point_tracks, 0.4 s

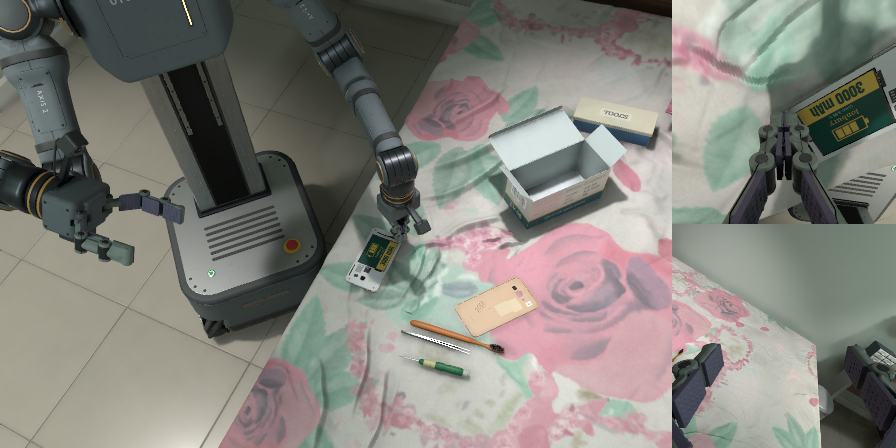R -220 14 808, 93 31 -18, -31 41 -86, 106. L 140 22 1409, 11 57 81, -85 48 -22, 0. Camera 1204, -11 -57 -82
0: (76.1, 204.9, 0.830)
1: (184.2, 214.0, 0.862)
2: (129.6, 257.5, 0.754)
10: (397.6, 199.9, 1.312)
11: (395.3, 235.1, 1.407)
12: (402.9, 230.7, 1.412)

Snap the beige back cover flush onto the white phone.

0: (76.0, 205.1, 0.830)
1: (184.2, 214.2, 0.862)
2: (129.5, 257.7, 0.754)
10: (397.5, 198.2, 1.309)
11: (395.6, 234.3, 1.403)
12: (402.4, 228.4, 1.410)
